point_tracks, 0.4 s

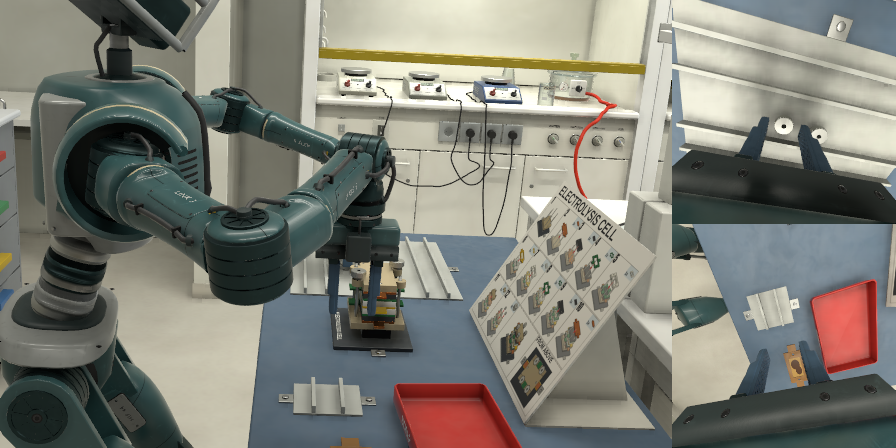R 23 112 1191, -6 96 29, 100 5 5, 42. L 23 70 1810, -6 96 29, -4 -29 96, 42. Base. Camera 619, 5 -96 -29
0: (357.2, 220.7, 1.156)
1: (329.2, 302.7, 1.189)
2: (373.7, 304.6, 1.192)
10: (349.6, 201.2, 1.776)
11: (345.3, 251.3, 1.840)
12: (346.8, 261.0, 1.781)
base: (0.000, 0.000, 0.000)

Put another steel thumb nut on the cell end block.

0: (357.0, 220.6, 1.156)
1: (329.1, 302.6, 1.189)
2: (373.6, 304.5, 1.192)
10: (349.0, 207.1, 1.779)
11: (344.8, 256.9, 1.843)
12: (346.3, 266.8, 1.784)
